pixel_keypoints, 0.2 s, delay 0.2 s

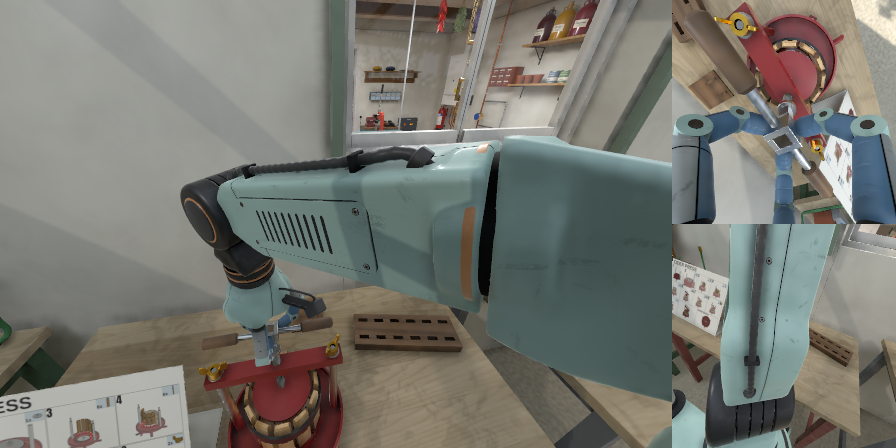R -111 188 394, 0 83 56, -76 37 -54, 26, tips 0 -23 132, 17 10 132, -18 10 133. Base. Camera 693, 0 -86 -50

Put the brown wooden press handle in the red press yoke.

R420602510443662499426680522t500510494i486493491m517491487 B500500500
